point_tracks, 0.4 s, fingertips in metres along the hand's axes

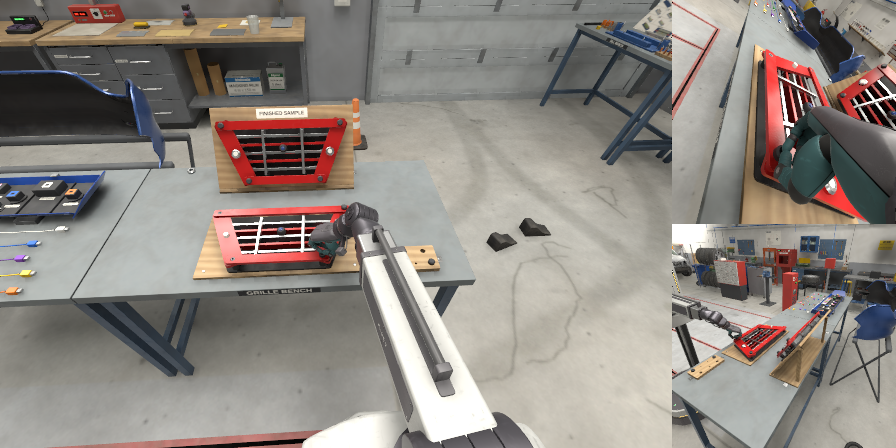R -40 94 939, 0 68 73, -89 -33 31, 0, tips 17 41 100, 20 53 100, 6 36 87, -9 32 78, -18 32 70. Base. Head -3 47. Camera 804, 0 -69 -73
0: (320.9, 227.2, 0.851)
1: (325.0, 254.0, 0.936)
2: (319.5, 251.7, 0.942)
3 thumb: (0.017, 0.041, 0.100)
4 index: (0.020, 0.053, 0.100)
5 middle: (0.006, 0.036, 0.087)
6 ring: (-0.009, 0.032, 0.078)
7 little: (-0.018, 0.032, 0.070)
base: (0.000, 0.000, 0.000)
head: (-0.053, 0.818)

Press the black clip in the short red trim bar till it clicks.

0: (334.8, 222.9, 0.839)
1: (339.1, 250.8, 0.922)
2: (331.1, 247.7, 0.931)
3 thumb: (0.018, 0.028, 0.105)
4 index: (0.018, 0.067, 0.105)
7 little: (-0.018, 0.033, 0.071)
